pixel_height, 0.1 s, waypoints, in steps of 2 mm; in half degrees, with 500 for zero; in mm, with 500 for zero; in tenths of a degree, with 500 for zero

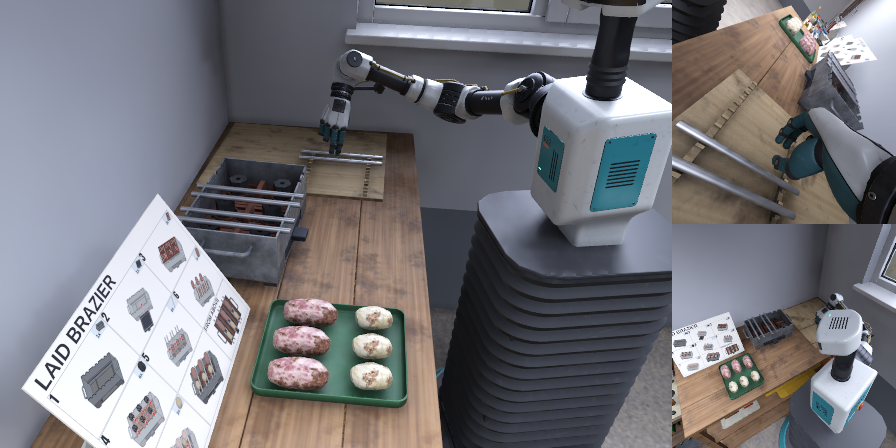R 21 682 1379, -14 99 0, -11 -2 -99, 17, tips 16 31 124, 24 63 126, 7 62 125, -10 40 66, -21 39 59. Base. Camera 1561, 2 57 82, 100 -3 0

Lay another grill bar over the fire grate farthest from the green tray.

R340150428502500499501t500499500i500500500m500501500r500500500l500500500 B500500500
